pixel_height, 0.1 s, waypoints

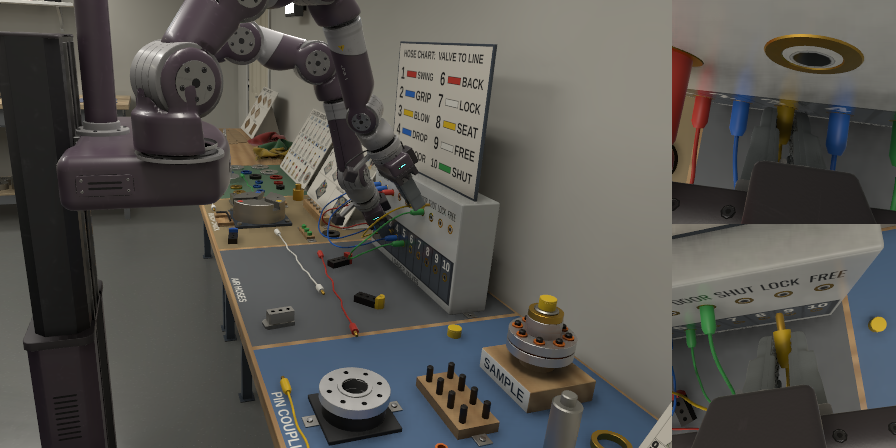R 182 314 1125, 54 82 18, 33 0 -95, 13. L 146 466 1377, 41 76 50, 28 42 -86, 13. Base. Camera 550, 1 31 95, 100 -4 0

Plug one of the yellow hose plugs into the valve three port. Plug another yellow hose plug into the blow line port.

R414201236500500500487 L387228087500501499487 B501500500
